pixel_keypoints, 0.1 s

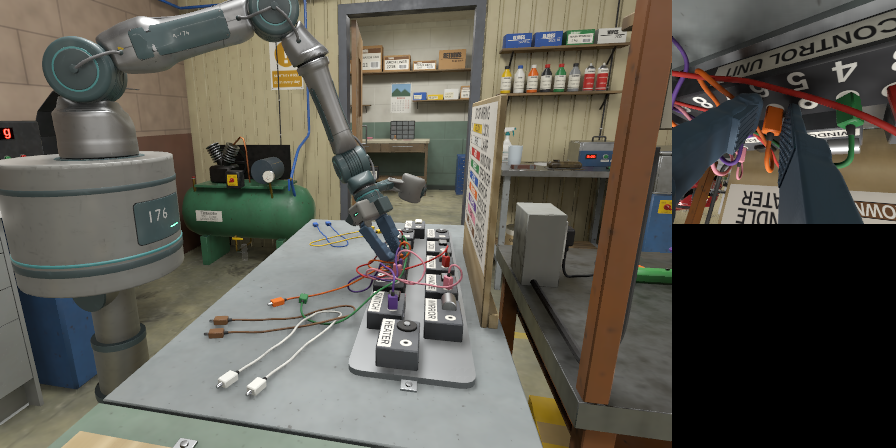R 146 73 948, 44 88 -18, 76 -25 60, 22. Base. Camera 1237, -2 -97 -25

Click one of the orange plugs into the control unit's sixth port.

R536476501552548498567538503 B500500500
